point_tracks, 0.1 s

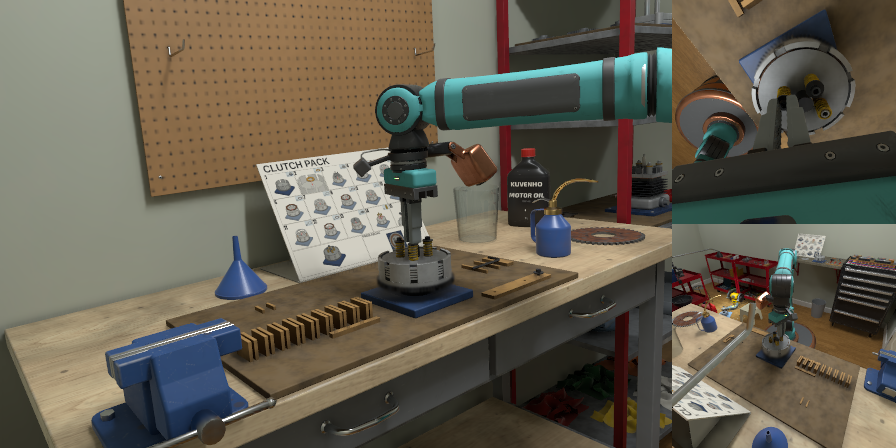R 138 21 1012, 8 98 19, -37 -14 92, 8. Camera 361, -8 -98 -19
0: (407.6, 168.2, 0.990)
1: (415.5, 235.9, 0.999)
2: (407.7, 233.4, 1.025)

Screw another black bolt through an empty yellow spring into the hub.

0: (407.9, 167.8, 0.990)
1: (418.1, 236.2, 0.993)
2: (406.1, 232.3, 1.033)
